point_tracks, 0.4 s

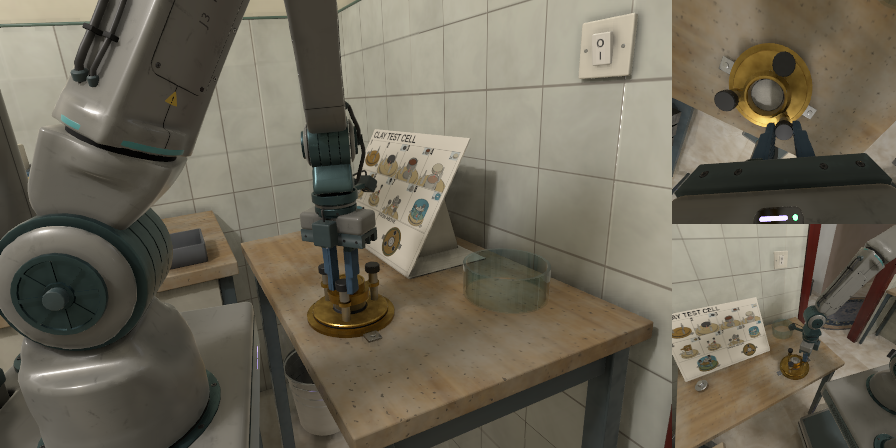R 11 95 673, 9 95 29, 83 9 -55, 24. Base. Camera 372, -9 -95 -30
0: (335.2, 210.1, 0.638)
1: (330.8, 280.1, 0.685)
2: (353.9, 284.5, 0.661)
base: (0.000, 0.000, 0.000)

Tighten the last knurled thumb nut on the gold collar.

0: (335.4, 210.1, 0.638)
1: (336.0, 278.8, 0.688)
2: (348.4, 285.9, 0.658)
